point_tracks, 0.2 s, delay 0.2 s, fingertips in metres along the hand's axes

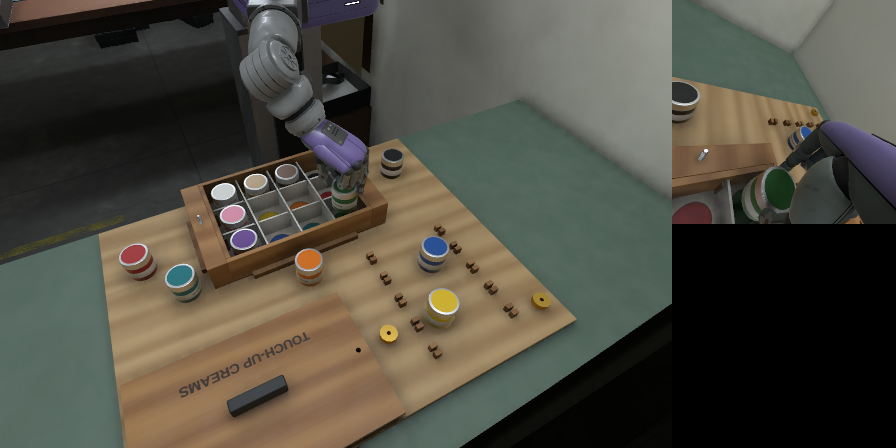R 17 -70 687, 0 66 75, 95 24 -21, 21, tips 15 18 122, 16 75 123, 7 33 70, -8 28 65, -17 31 56. Base. Camera 1384, 0 -66 -75
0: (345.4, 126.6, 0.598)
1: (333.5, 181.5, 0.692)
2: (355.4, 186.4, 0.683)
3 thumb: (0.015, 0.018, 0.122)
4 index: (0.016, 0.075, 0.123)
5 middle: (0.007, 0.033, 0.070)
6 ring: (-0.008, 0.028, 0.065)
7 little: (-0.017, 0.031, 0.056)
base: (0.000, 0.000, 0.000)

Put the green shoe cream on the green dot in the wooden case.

0: (344.3, 147.5, 0.628)
1: (336.7, 198.2, 0.721)
2: (350.0, 201.4, 0.715)
3 thumb: (0.016, 0.028, 0.120)
4 index: (0.016, 0.064, 0.122)
5 middle: (0.007, 0.032, 0.071)
6 ring: (-0.009, 0.028, 0.063)
7 little: (-0.016, 0.031, 0.057)
